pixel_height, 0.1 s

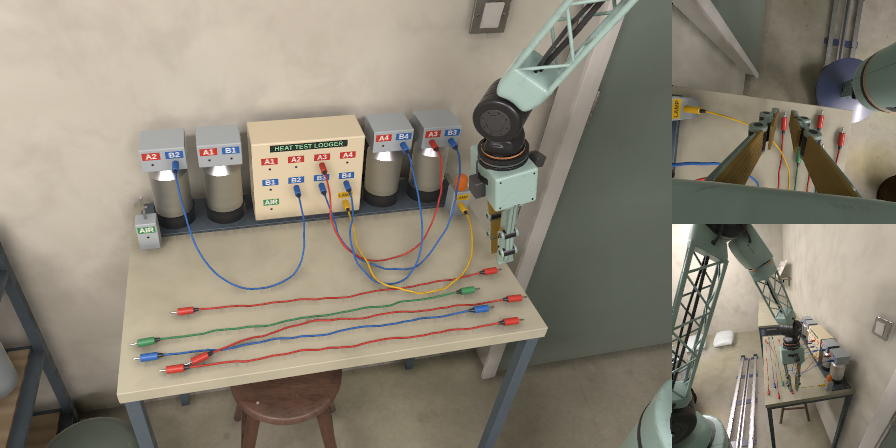R 377 779 885, 22 97 5, 21 0 -98, 24. Base. Camera 847, 2 63 77, 100 -4 0

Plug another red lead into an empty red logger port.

R502250063500500500500 B500500500
